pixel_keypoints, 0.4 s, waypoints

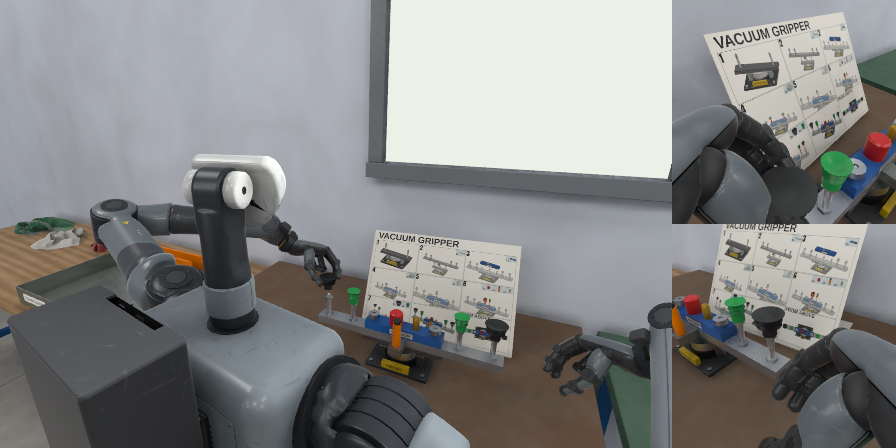R 415 285 673, -60 73 32, 11 -32 94, 33, tips 16 22 123, 26 71 125, 6 71 124, -13 40 66. L -23 150 1004, 40 89 -21, -78 22 -59, 36, tips 16 -20 123, 26 -73 125, 6 -71 124, -14 -43 57. Base. Camera 648, -1 -95 -31

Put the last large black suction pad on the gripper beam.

R776666499727742503716715496t500500500i500500500r500500500 L474523501485584505497578497t504467490i499518496m500514495r500500500 B500500500
